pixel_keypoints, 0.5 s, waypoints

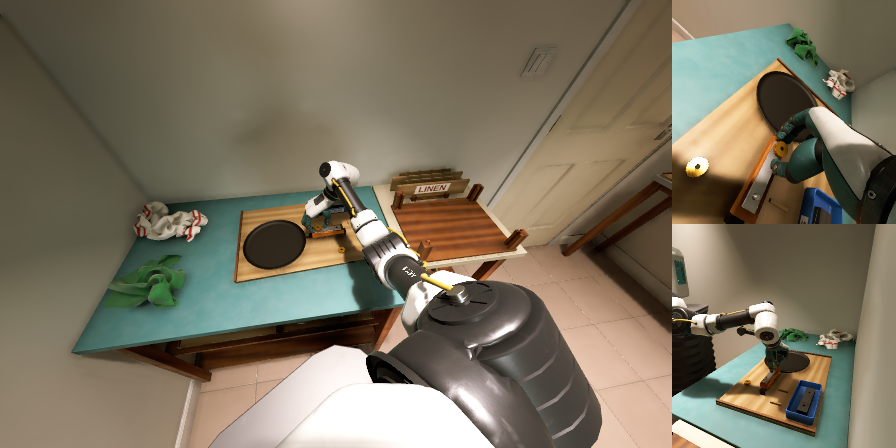R -66 11 827, 0 67 74, -96 21 -19, 32, tips 15 23 124, 24 70 126, 6 71 125, -10 40 66, -21 39 60. Base. Head -38 47. Camera 1493, 1 -67 -74

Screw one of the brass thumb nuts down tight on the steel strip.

R479467500486500502476506496t500510498i500493499m500495499r500500499l500500499 B500500500 E501500
